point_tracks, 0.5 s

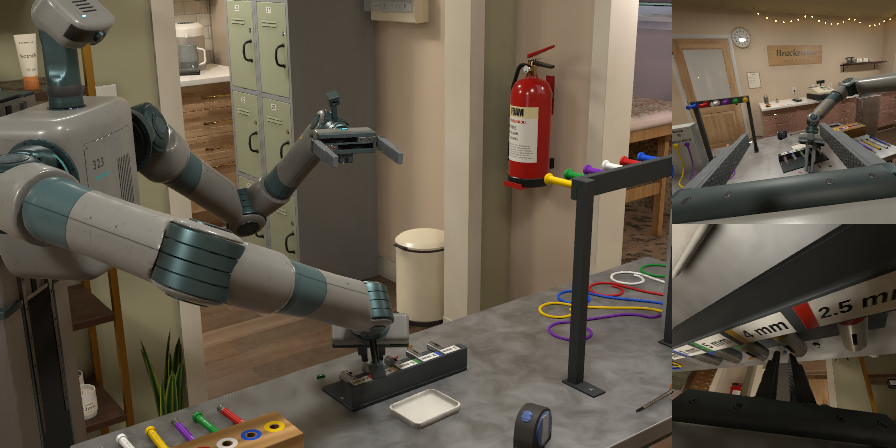R 66 238 1585, 6 41 91, -100 2 6, 15. L 62 -132 1756, 31 34 -89, -95 7 -30, 128. Camera 718, -3 -95 -30
0: (369.5, 333.5, 1.476)
1: (380.9, 352.7, 1.584)
2: (361.6, 352.9, 1.586)
10: (346.5, 142.6, 1.863)
11: (330.8, 159.7, 1.734)
12: (399.3, 156.0, 1.778)

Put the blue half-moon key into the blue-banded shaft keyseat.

0: (369.3, 334.0, 1.477)
1: (379.9, 353.1, 1.585)
2: (362.3, 353.3, 1.587)
10: (346.7, 142.7, 1.863)
11: (331.0, 159.8, 1.734)
12: (399.5, 156.1, 1.778)
